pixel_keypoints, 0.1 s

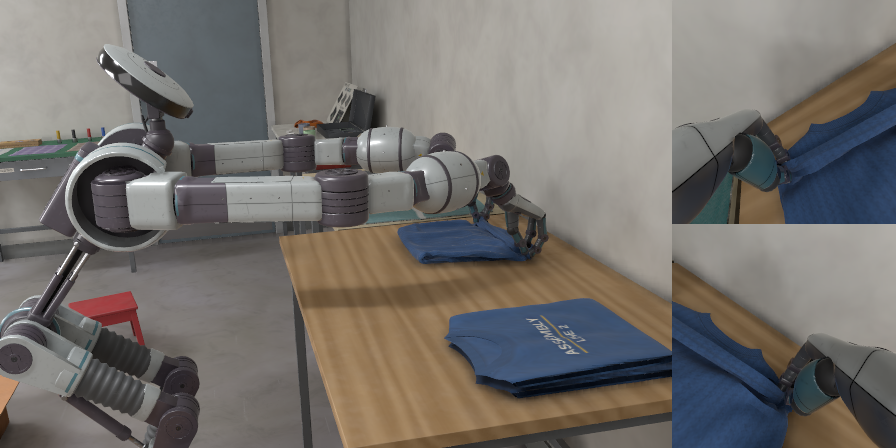R 500 66 1744, 5 96 29, 98 -11 19, 0, tips 11 58 149, 29 61 153, 4 70 156. L 448 -18 2027, 5 96 28, -98 10 -18, 0, tips 20 -48 154, 30 -64 155, 4 -61 154. Base. Camera 608, -5 -96 -28

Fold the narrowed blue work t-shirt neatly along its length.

R689472502684537502691536502t514525488i500483491m502484492 L643435501t507460482i498525488m503511494 B500500500
